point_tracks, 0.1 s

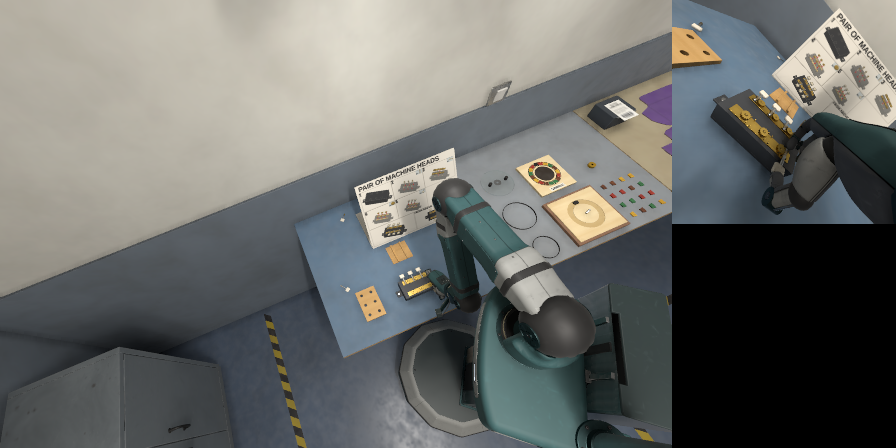R 376 240 1163, 15 44 88, -38 -80 46, 24, tips 17 20 107, 17 74 106, 6 45 63. Base. Camera 1205, -13 -48 -87
0: (437.9, 276.7, 1.057)
1: (436.4, 290.9, 1.153)
2: (430.2, 280.6, 1.173)
3: (0.017, 0.020, 0.107)
4: (0.017, 0.074, 0.106)
5: (0.006, 0.045, 0.063)
base: (0.000, 0.000, 0.000)

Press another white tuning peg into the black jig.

0: (438.0, 276.3, 1.056)
1: (435.5, 288.9, 1.155)
2: (431.4, 282.2, 1.169)
3: (0.018, 0.037, 0.101)
4: (0.019, 0.057, 0.101)
